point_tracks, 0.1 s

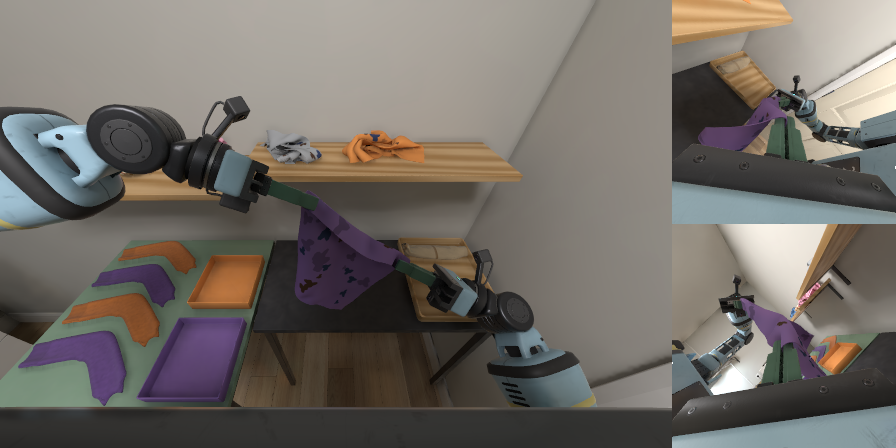R 132 82 445, -90 -43 7, 14 -15 98, 2. L -42 -34 343, 86 31 40, 36 20 -91, 2. Base. Head 0 42. Camera 679, 0 -74 -67
0: (458.0, 291.5, 0.437)
1: (402.1, 266.4, 0.434)
2: (400.4, 262.8, 0.456)
10: (224.1, 168.9, 0.294)
11: (309.2, 201.4, 0.332)
12: (305.7, 199.8, 0.353)
base: (0.000, 0.000, 0.000)
head: (0.001, 0.733)

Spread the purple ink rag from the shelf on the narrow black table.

0: (460.7, 290.4, 0.430)
1: (401.6, 267.8, 0.433)
2: (400.0, 265.0, 0.457)
10: (218.7, 180.5, 0.300)
11: (303.2, 210.3, 0.340)
12: (299.2, 209.4, 0.361)
